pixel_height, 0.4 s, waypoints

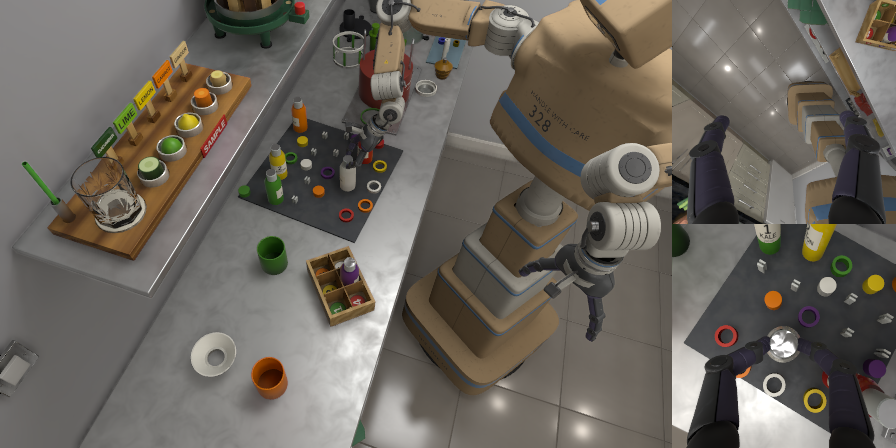R 28 1125 1007, -50 87 -3, -6 0 100, 24, tips 0 -21 145, 0 20 146. L 378 772 359, 0 100 0, -57 0 82, 126, tips 0 75 146, 0 -74 147. Base. Camera 1260, -1 83 56, 100 1 0

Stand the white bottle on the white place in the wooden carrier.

R348155154500500500485t500525489i500467483 L557300488500500500500 B500500500
